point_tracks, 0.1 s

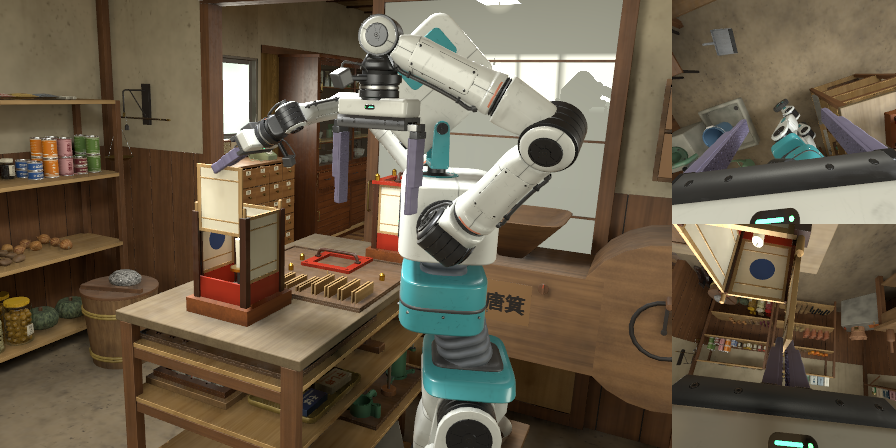R -301 -146 1509, -76 40 52, -49 18 -85, 5. L 63 -38 966, -3 97 22, -78 -16 60, 128. Base. Camera 604, 3 -98 -22
0: (249.7, 144.4, 1.447)
1: (221.1, 165.9, 1.519)
2: (214.7, 166.8, 1.498)
10: (376.6, 126.0, 0.939)
11: (338.0, 193.9, 1.010)
12: (412.3, 206.2, 0.921)
base: (0.000, 0.000, 0.000)

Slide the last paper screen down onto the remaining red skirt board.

0: (249.7, 158.8, 1.455)
1: (221.4, 179.7, 1.527)
2: (214.9, 180.8, 1.506)
10: (376.7, 126.0, 0.938)
11: (338.1, 193.9, 1.010)
12: (412.4, 206.2, 0.921)
